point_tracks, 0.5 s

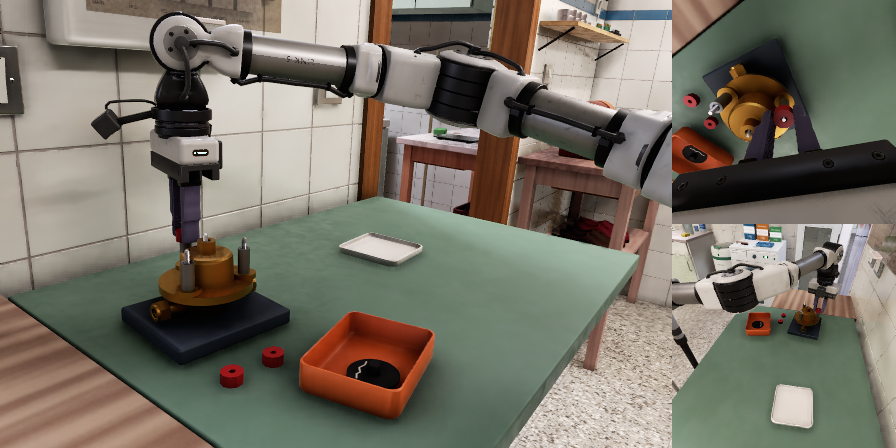R -191 7 669, -5 96 28, -58 -26 77, 23. Base. Camera 1183, 5 -96 -29
0: (181.7, 133.4, 0.635)
1: (190.9, 233.1, 0.653)
2: (178.7, 224.0, 0.686)
base: (0.000, 0.000, 0.000)

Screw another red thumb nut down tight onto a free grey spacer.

0: (181.9, 130.8, 0.635)
1: (192.3, 232.0, 0.648)
2: (176.3, 220.2, 0.691)
